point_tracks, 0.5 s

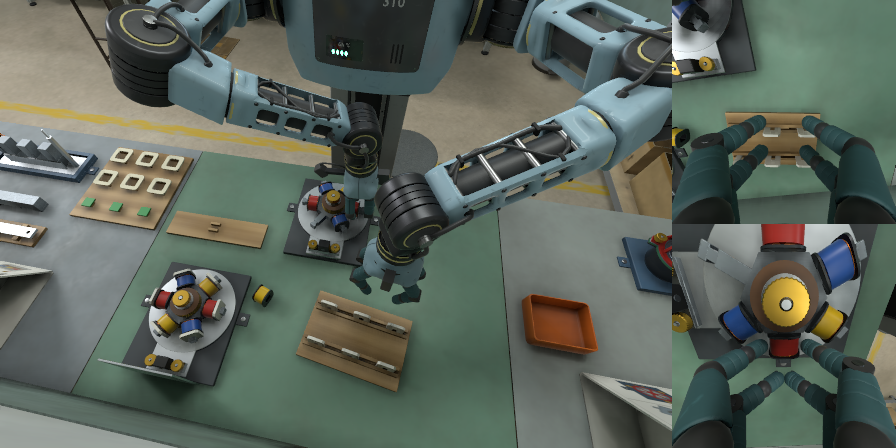R 59 -38 726, 9 51 85, 18 -85 49, 33, tips 19 -24 130, 19 25 131, -19 8 126, -19 -7 126. L 83 102 563, -1 53 85, 95 28 -17, 36, tips 18 26 131, 19 -26 131, -19 -26 131, -19 26 131. Base. Camera 647, 0 -53 -85
0: (360.3, 170.1, 0.624)
1: (360.1, 215.8, 0.713)
2: (363.4, 195.9, 0.739)
3: (0.019, -0.024, 0.130)
4: (0.019, 0.025, 0.131)
5: (-0.019, 0.008, 0.126)
6: (-0.019, -0.007, 0.126)
10: (395.1, 250.9, 0.461)
11: (400.0, 288.0, 0.558)
12: (367.9, 277.8, 0.568)
13: (0.018, 0.026, 0.131)
14: (0.019, -0.026, 0.131)
15: (-0.019, -0.026, 0.131)
16: (-0.019, 0.026, 0.131)
base: (0.000, 0.000, 0.000)

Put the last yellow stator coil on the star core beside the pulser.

0: (356.1, 160.7, 0.584)
1: (356.1, 210.6, 0.673)
2: (360.3, 189.3, 0.699)
3: (0.019, -0.023, 0.130)
4: (0.019, 0.028, 0.131)
5: (-0.019, 0.011, 0.126)
6: (-0.019, -0.011, 0.126)
10: (406.2, 249.1, 0.450)
11: (409.3, 287.3, 0.548)
12: (376.5, 276.9, 0.557)
